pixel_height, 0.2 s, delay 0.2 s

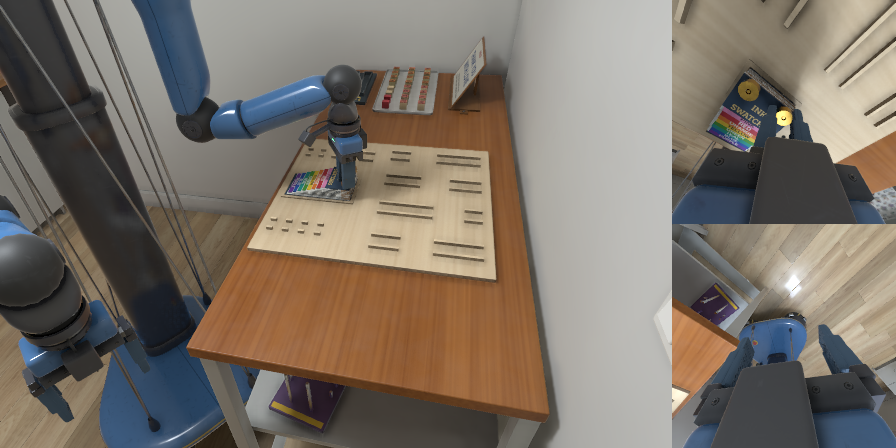R -342 536 320, 0 100 0, -75 0 -66, 94. L -3 565 836, 0 100 0, 31 0 -95, 22. Base. Camera 626, -3 64 77, 100 5 0

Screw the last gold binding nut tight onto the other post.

R103383090 L345178061500602500492 B500500500
